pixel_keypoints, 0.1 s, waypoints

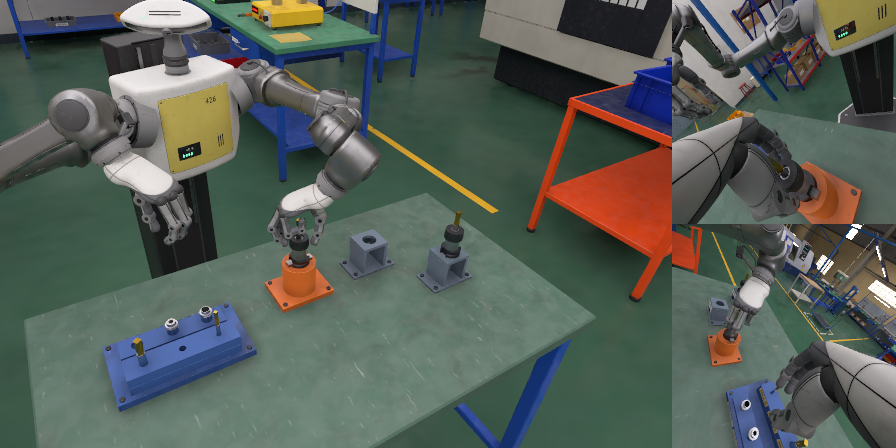R -307 7 865, -4 81 58, 94 23 -25, 30, tips 15 28 134, 25 74 135, 7 74 135, -11 74 131. L -79 31 1022, -4 81 58, 100 3 3, 45, tips 13 -19 134, 27 -79 135, 7 -81 135, -10 -44 64. Base. Camera 774, 4 -81 -58

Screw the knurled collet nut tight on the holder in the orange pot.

R318417500317499500343510499t500500499i501501500m500500500r500500500 L462449500480521500447519500t499502500i499494500m500497500r500500504 B500500500
